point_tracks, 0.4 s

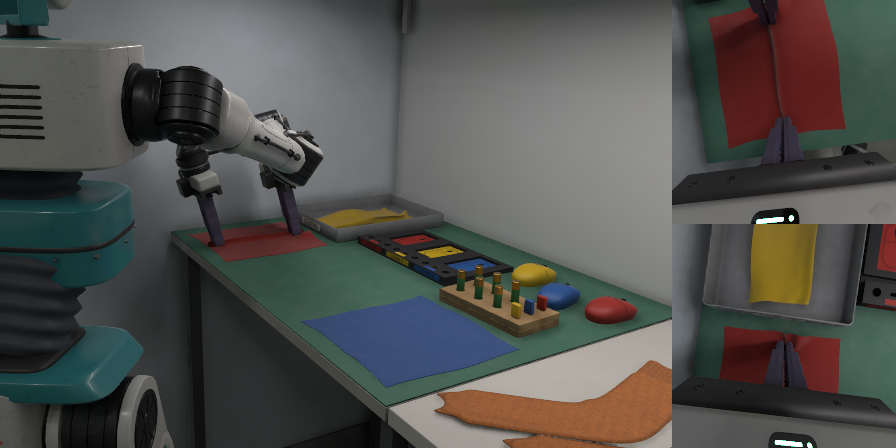R -99 11 1626, 20 90 40, 51 25 -82, 3. L -266 35 1529, 21 90 39, 51 25 -82, 3. Base. Camera 474, 2 -96 -27
0: (281.9, 181.5, 1.578)
1: (291.2, 226.5, 1.636)
2: (295.7, 229.1, 1.617)
10: (201.1, 189.6, 1.481)
11: (218.1, 239.9, 1.519)
12: (214.4, 237.3, 1.538)
base: (0.000, 0.000, 0.000)

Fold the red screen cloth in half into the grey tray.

0: (282.3, 180.2, 1.578)
1: (291.3, 225.2, 1.636)
2: (296.4, 228.0, 1.615)
10: (201.3, 187.2, 1.481)
11: (218.5, 237.8, 1.518)
12: (214.3, 234.8, 1.539)
